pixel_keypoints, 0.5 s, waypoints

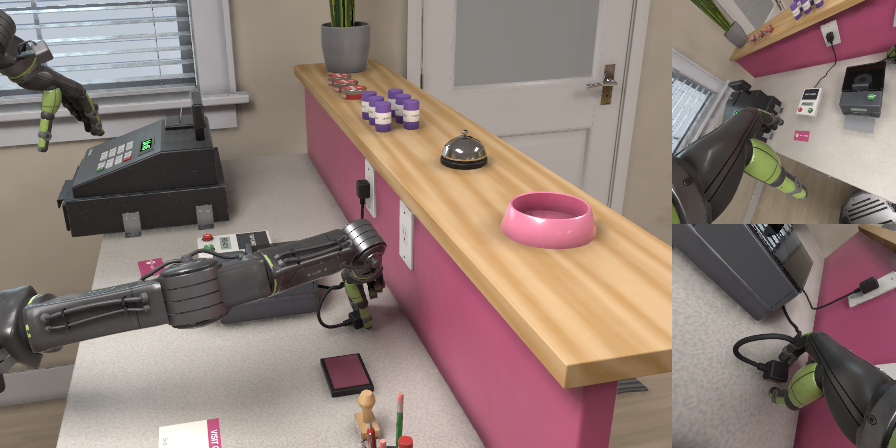R 52 170 1334, 23 88 41, -18 -37 91, 43, tips 15 18 125, 23 78 125, 6 75 126, -10 40 66, -21 40 59. L -473 -155 1271, 3 92 39, -54 34 -77, 96, tips 15 12 123, 21 -106 124, 4 -106 125, -13 -107 122, -28 -104 102. Camera 697, -3 -92 -39

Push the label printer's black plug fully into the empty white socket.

R511552497531644502519623497t500500500i501498501m500501500r500500499l500500499 L225269500209381500262358500
